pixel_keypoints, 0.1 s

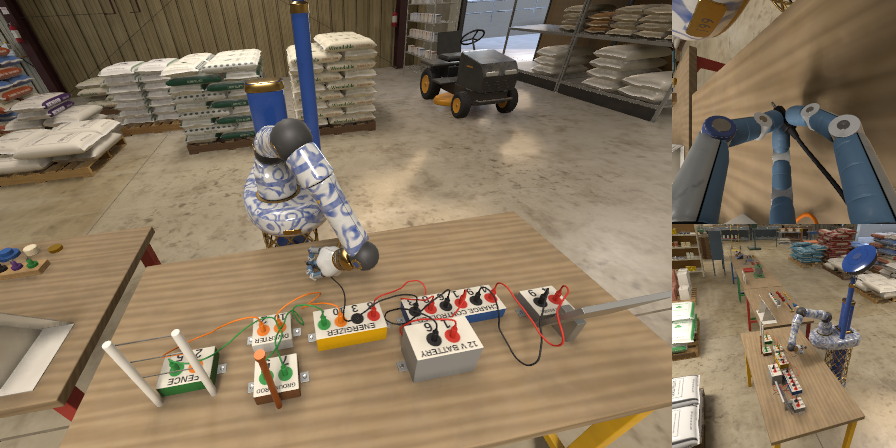R -73 127 950, -57 19 80, 49 86 15, 8, tips 0 -10 144, 12 4 145, -13 4 145. Base. Camera 714, -6 -80 -60

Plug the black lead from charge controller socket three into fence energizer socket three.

R497553500475555501477562499t500501499i490498496m511498495 B500500500
